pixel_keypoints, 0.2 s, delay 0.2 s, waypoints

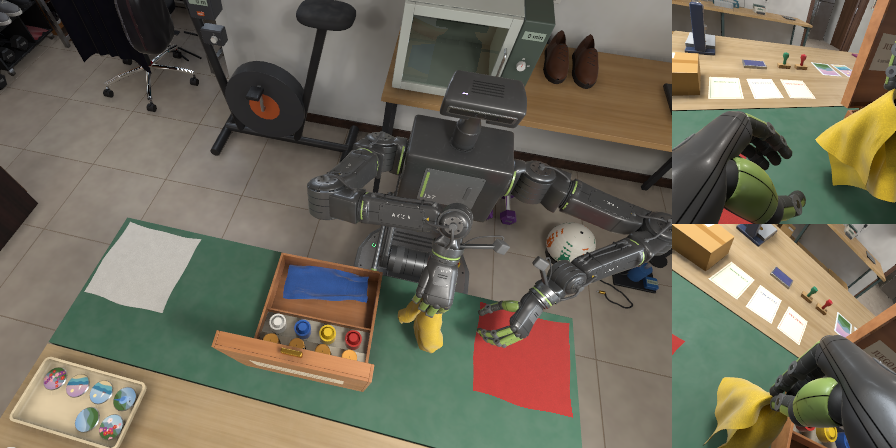R 229 188 925, -1 55 84, -26 81 -53, 0, tips 15 43 125, 21 54 127, 3 51 126, -13 47 121, -28 49 109. L 370 246 1010, -75 24 61, 23 -77 59, 37, tips 15 -21 124, 21 -73 125, 4 -74 125, -12 -75 122, -28 -77 109. Base. Camera 1864, 1 -54 -84

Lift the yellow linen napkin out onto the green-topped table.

R610592496599618496595629497t505534482i498477490m502490495r500500500l500500500 L691632503639626494642663489t500502500i500499500m500499500r500500500l500499500 B500500500
